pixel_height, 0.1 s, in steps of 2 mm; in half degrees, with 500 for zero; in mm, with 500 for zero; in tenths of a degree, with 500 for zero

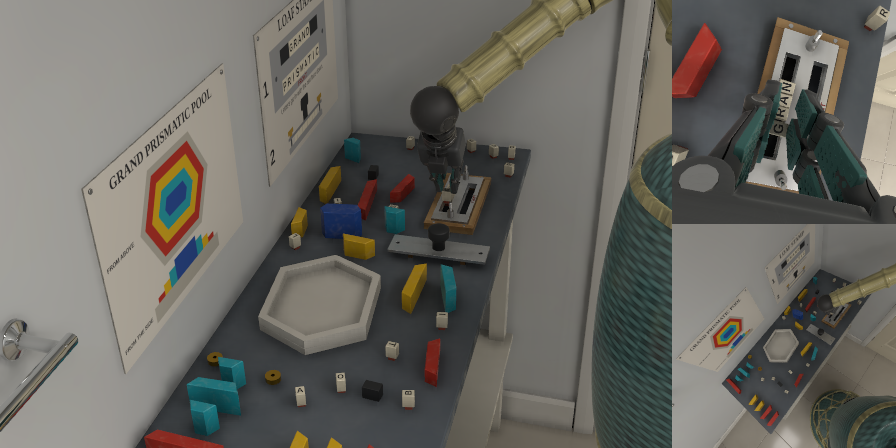R 179 868 1564, 17 86 47, 95 -1 -32, 17. Base. Camera 1791, -3 52 85, 100 5 0

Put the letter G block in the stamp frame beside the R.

R447179459500500500496 B500500500
